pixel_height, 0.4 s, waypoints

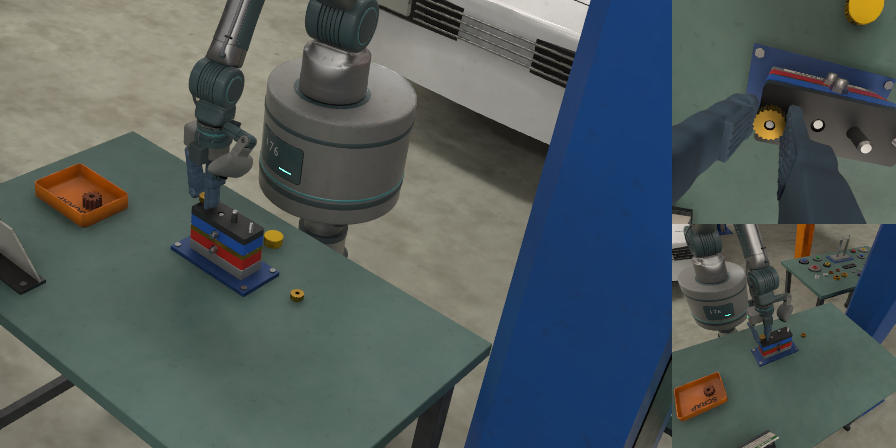R -112 1047 1579, 0 100 0, 73 0 -68, 23. Base. Camera 1170, 7 56 83, 99 -12 0

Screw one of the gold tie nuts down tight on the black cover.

R203200121501609501477 B500500500
